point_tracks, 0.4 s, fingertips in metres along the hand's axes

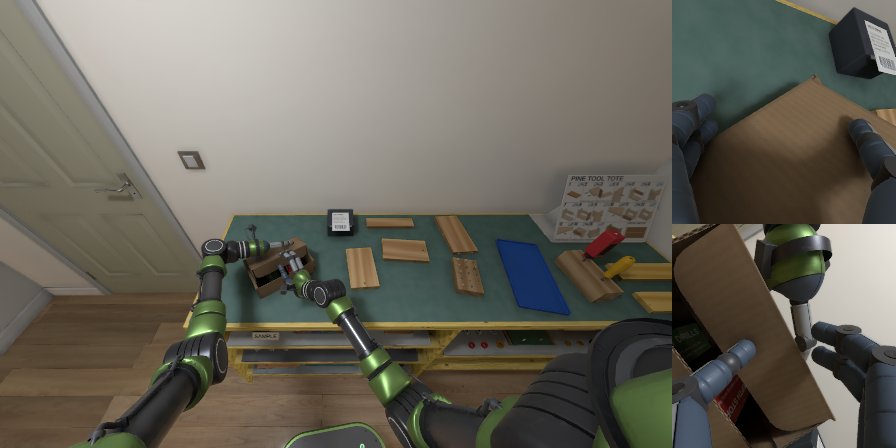R -187 130 854, -65 -57 50, 31 -80 -51, 47, tips 0 -33 146, 12 31 146, -12 31 147. L -236 84 954, 39 0 92, 91 -15 -39, 112, tips 0 65 146, 12 -64 147, -12 -65 147. Base. Camera 840, 0 -70 -71
0: (302.0, 283.5, 0.794)
1: (280.3, 266.6, 0.871)
2: (284.0, 252.9, 0.837)
3 thumb: (0.000, -0.033, 0.146)
4 index: (0.012, 0.031, 0.146)
5 middle: (-0.012, 0.031, 0.147)
10: (253.8, 247.2, 0.843)
11: (289.2, 242.2, 0.928)
12: (261.8, 246.2, 0.979)
13 thumb: (0.000, 0.065, 0.146)
14 index: (0.012, -0.064, 0.147)
15 middle: (-0.012, -0.065, 0.147)
base: (0.000, 0.000, 0.000)

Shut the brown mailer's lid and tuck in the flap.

0: (304.3, 287.7, 0.788)
1: (283.3, 273.4, 0.873)
2: (286.3, 258.3, 0.843)
3 thumb: (0.000, -0.034, 0.146)
10: (257.5, 250.5, 0.846)
11: (289.5, 247.4, 0.940)
12: (264.1, 246.3, 0.978)
13 thumb: (0.000, 0.056, 0.147)
14 index: (0.012, -0.056, 0.148)
15 middle: (-0.012, -0.057, 0.148)
